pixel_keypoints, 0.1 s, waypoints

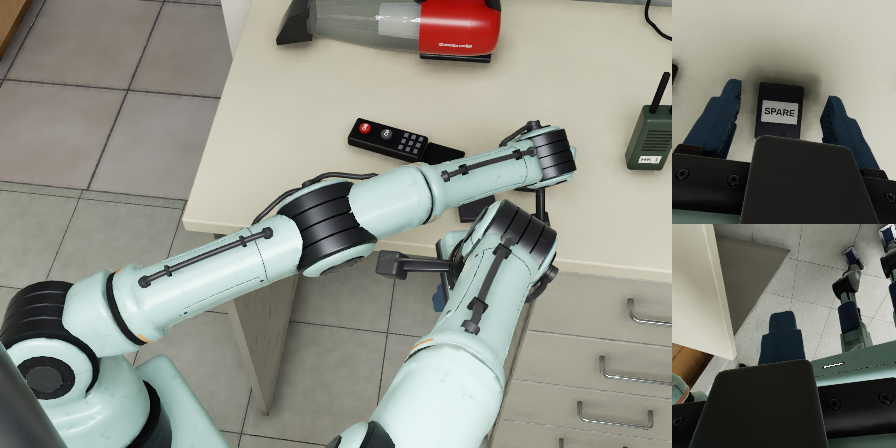R 125 86 932, -11 30 95, 13 95 -28, 0. L 292 -92 1234, 17 -5 98, 97 15 -16, 72. Camera 1013, -5 -57 -82

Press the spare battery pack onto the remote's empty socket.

R639575500 L697410508724420507662406507
